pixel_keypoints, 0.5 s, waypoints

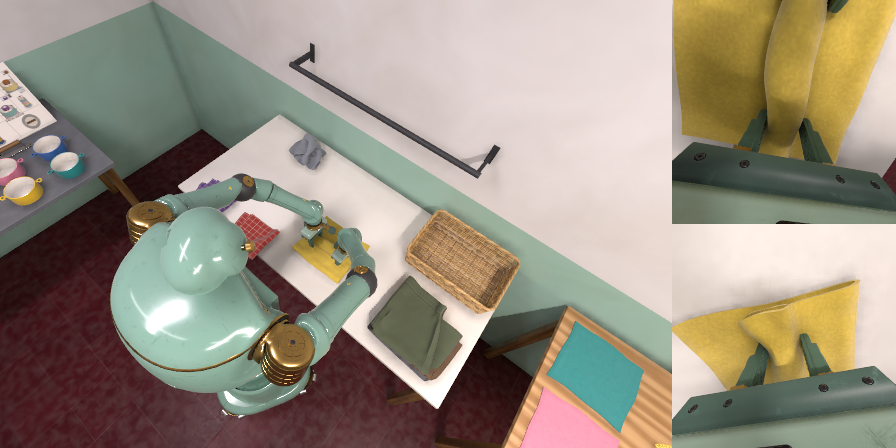R 23 145 1392, -13 44 89, -64 65 -41, 45. L -88 72 1430, 1 57 82, -64 64 -44, 44. Base. Camera 1288, 6 -51 -86

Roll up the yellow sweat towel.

R508535498507545497499558500 L476501499474530501482519497 B500500500
